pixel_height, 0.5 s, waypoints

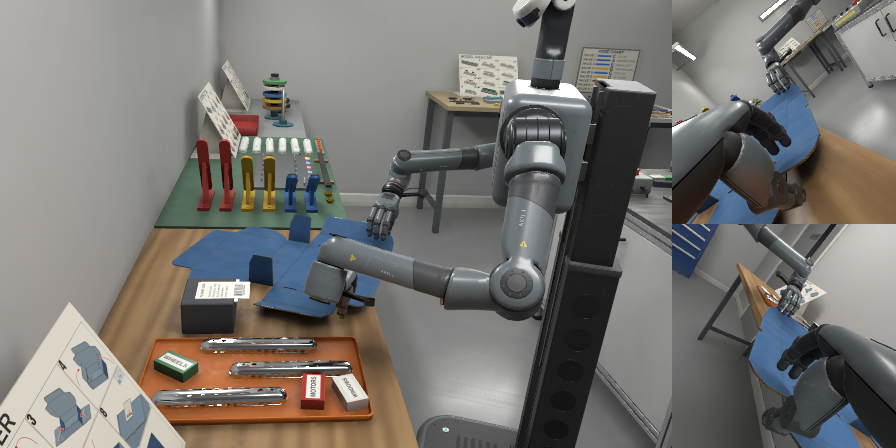R 175 656 1564, -16 91 -37, -34 -41 -85, 49, tips 17 15 124, 27 80 125, 6 80 125, -16 80 121. L 56 655 1162, 7 91 41, -18 42 -89, 49, tips 17 -15 124, 27 -80 125, 6 -80 125, -16 -81 121. Base. Camera 693, 2 37 93, 100 -5 0

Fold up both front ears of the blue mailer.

R382235039499500500501t500499500i500501500r500500500 L346297041501500499501t500501500i500500500m500500500r500500500 B500500500
